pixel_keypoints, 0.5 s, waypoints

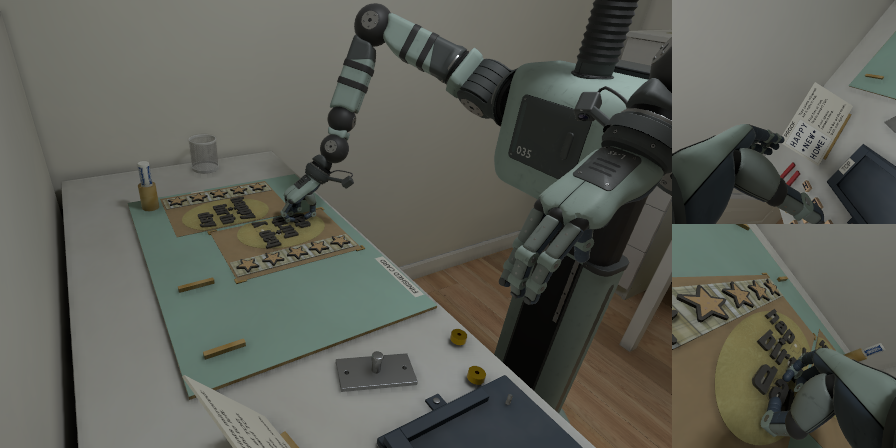R -93 -8 1134, -5 86 50, -90 19 -40, 15, tips 14 20 91, 15 57 91, 5 38 53, -9 36 47. L 200 39 422, -5 86 51, 87 -21 44, 81, tips 13 10 103, 18 -89 104, 3 -89 105, -11 -90 102. Base. Camera 584, 5 -86 -50

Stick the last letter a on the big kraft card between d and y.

R462430500471493501455498499t500498500i500501500m500500500r500500500 L753381499 B500500500
